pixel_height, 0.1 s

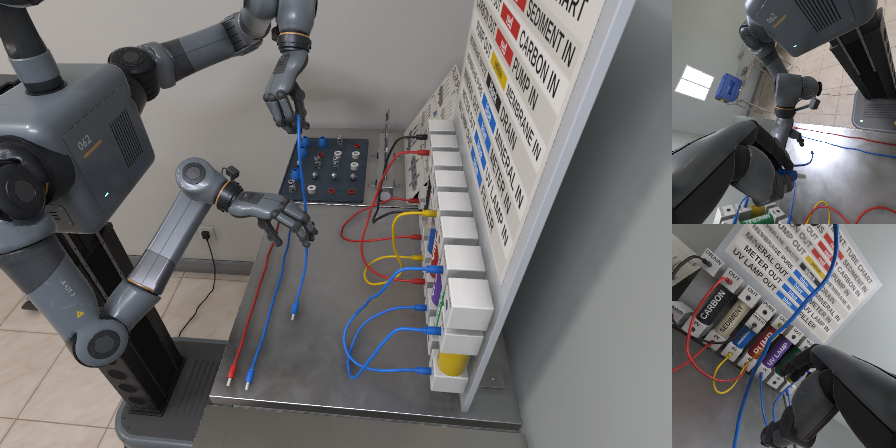R -109 587 620, 46 87 -18, 84 -49 -25, 73, tips 17 4 124, 28 92 127, 6 95 124, -17 96 121. L -93 411 770, 34 94 -9, 62 -15 77, 5, tips 15 -37 122, 24 -57 125, 6 -60 125, -13 -50 120. Base. Camera 791, -2 67 74, 100 3 0

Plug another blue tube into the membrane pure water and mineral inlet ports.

R294253195502488525483t500512500i500497498m500488500r501489500 L296123379500500500495t504483493i499512495m500507497r500500500 B500500500
